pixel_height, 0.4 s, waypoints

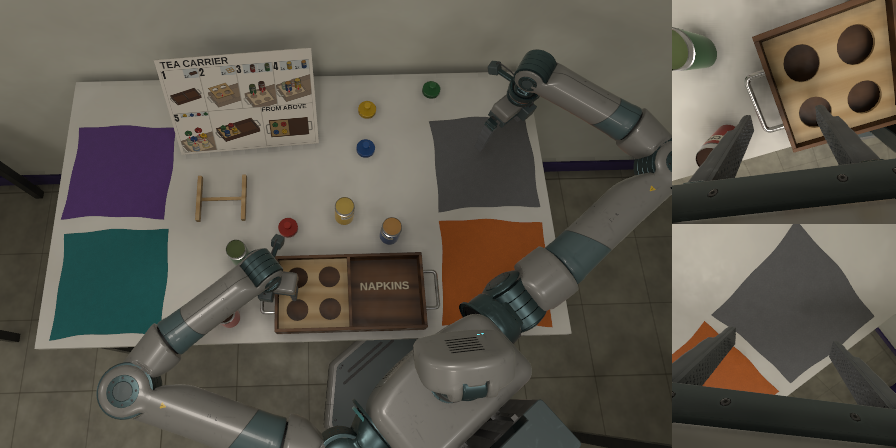R 427 1195 659, 0 100 0, 77 0 64, 128. L -154 1296 249, 1 100 0, 99 0 -14, 85. Base. Camera 1417, 0 95 32, 100 0 0

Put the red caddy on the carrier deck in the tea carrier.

R498130222500500500500 L221310116500500501500 B500500500
